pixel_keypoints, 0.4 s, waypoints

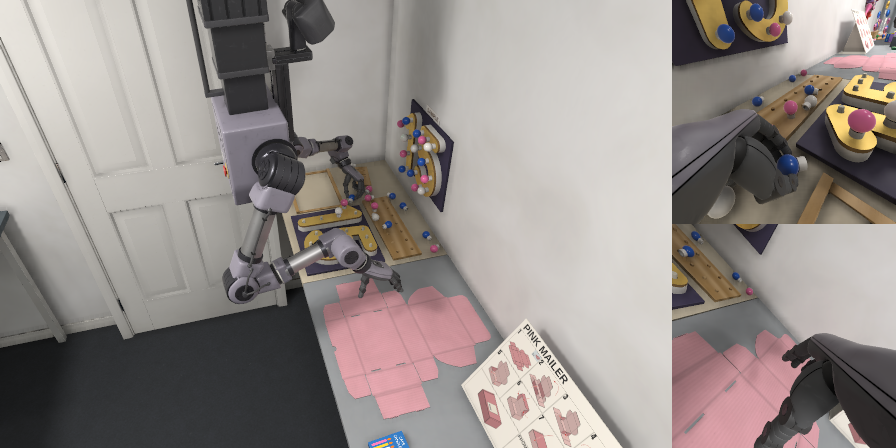R 133 208 1512, 6 84 54, 92 -25 29, 96, tips 15 -12 123, 26 105 124, 5 106 125, -16 106 122, -40 102 103. L 72 -127 2140, -14 97 20, -94 -20 27, 23, tips 15 -28 124, 22 -67 125, 5 -67 125, -11 -40 62, -27 -37 57. Base. Camera 2082, -2 -78 -63

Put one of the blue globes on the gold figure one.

R540551500t500500500 L517416471512453483518455484t502482495i499509498m500509497r500499496l500499497 B500500500
